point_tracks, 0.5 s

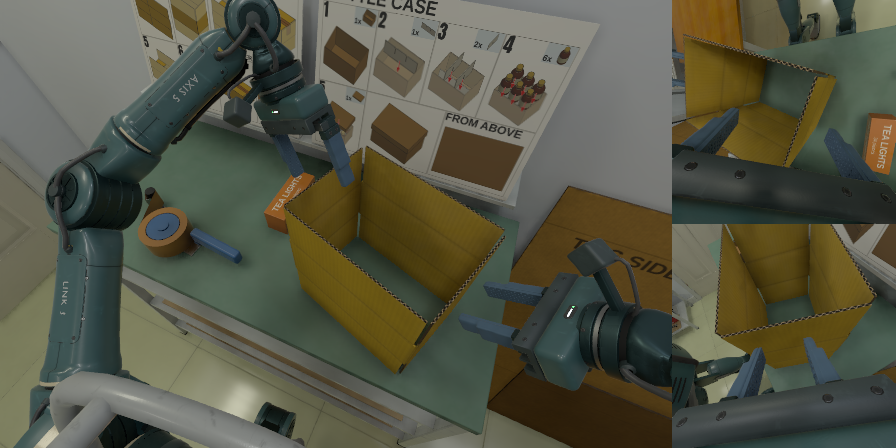R 187 104 431, -51 -1 86, 70 -59 41, 50. L -26 -78 510, 35 78 53, -65 -21 73, 110. Base. Camera 679, -1 -57 -82
0: (592.4, 332.3, 0.328)
1: (467.5, 325.1, 0.416)
2: (496.2, 286.9, 0.445)
10: (283.6, 92.8, 0.447)
11: (293.3, 167.2, 0.558)
12: (346.9, 175.4, 0.463)
base: (0.000, 0.000, 0.000)

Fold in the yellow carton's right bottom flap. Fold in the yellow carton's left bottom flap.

0: (595.2, 330.1, 0.320)
1: (468.4, 325.4, 0.410)
2: (497.4, 286.8, 0.439)
10: (292.2, 98.6, 0.439)
11: (300.8, 172.1, 0.551)
12: (355.0, 183.3, 0.455)
